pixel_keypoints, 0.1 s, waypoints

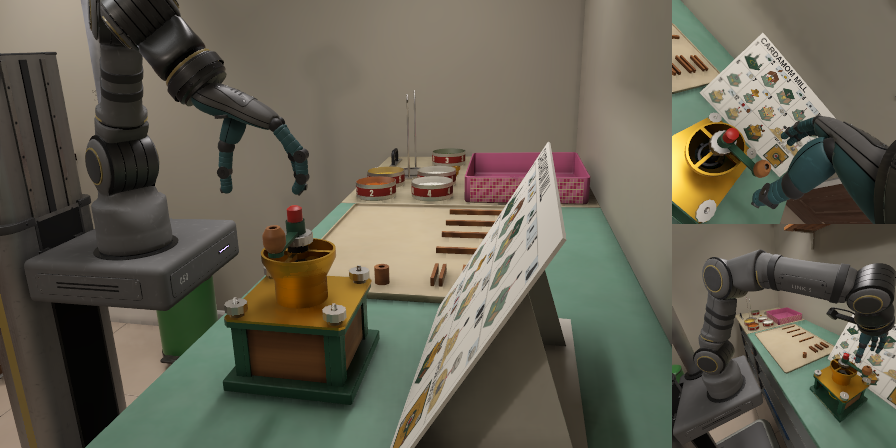R -82 -45 646, 8 95 30, 96 0 -27, 74, tips 13 -3 104, 20 83 105, 6 83 105. Base. Camera 1203, -6 -96 -29

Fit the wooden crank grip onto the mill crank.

R401239508374407511457403508t500493499i500504499m500506500 B500500500
